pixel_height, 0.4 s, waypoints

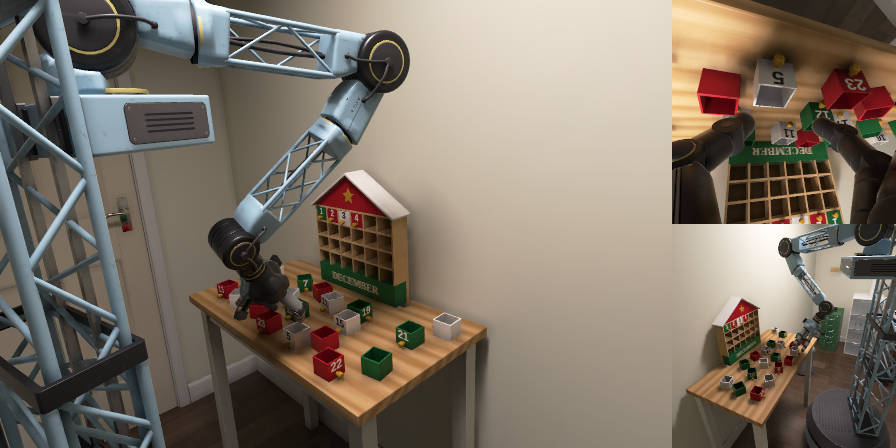R -161 456 943, 22 81 54, -83 -13 54, 61, tips 0 -43 176, 30 125 157, 0 41 178, -30 125 157. Camera 562, -2 25 97, 100 7 0

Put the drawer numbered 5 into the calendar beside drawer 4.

R282310106508519493501i500500500m500500500r500500500
